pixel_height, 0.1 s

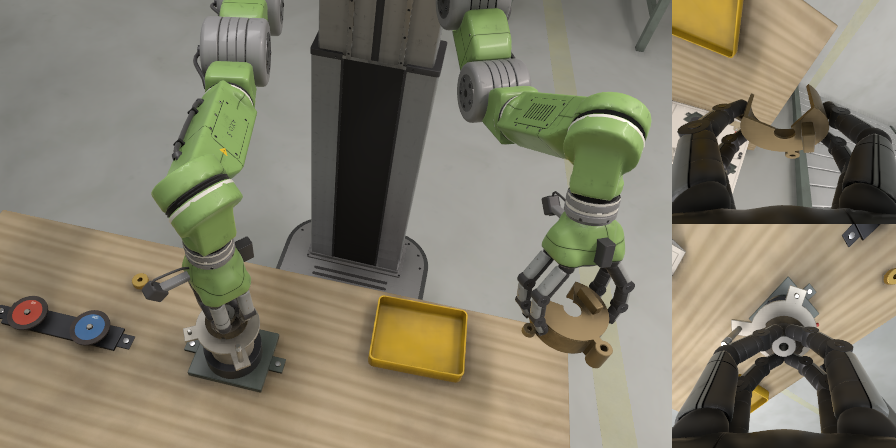R -133 720 409, 0 100 0, -57 0 82, 2, tips 19 -9 145, 18 9 146, -18 7 146, -18 -8 146. L 335 663 387, 6 93 -37, 98 1 19, 80, tips 19 49 147, 18 -47 147, -18 -47 146, -18 49 147. Base. Camera 859, 3 78 62, 100 -3 0

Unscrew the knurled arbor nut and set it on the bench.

R224311140500441501498t500503499i500494498m500496498r500505497 L568310197500500500485t499469495i504551486m504551486r504447485 B500500500
